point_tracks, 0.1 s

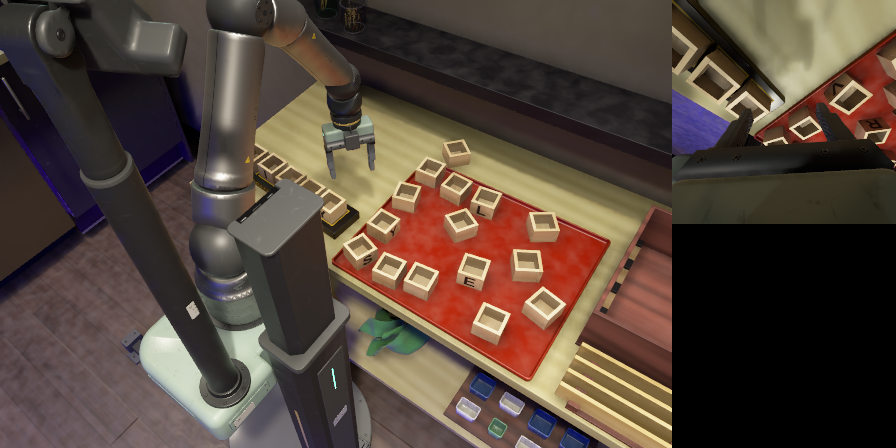R 38 -132 1272, 11 77 63, 97 -22 10, 84. Base. Camera 1795, -7 -64 -76
0: (346.1, 122.8, 1.197)
1: (330.1, 172.2, 1.267)
2: (372.1, 163.0, 1.277)
base: (0.000, 0.000, 0.000)

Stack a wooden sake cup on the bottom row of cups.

0: (361.4, 123.7, 1.191)
1: (342.4, 170.1, 1.270)
2: (385.7, 165.2, 1.270)
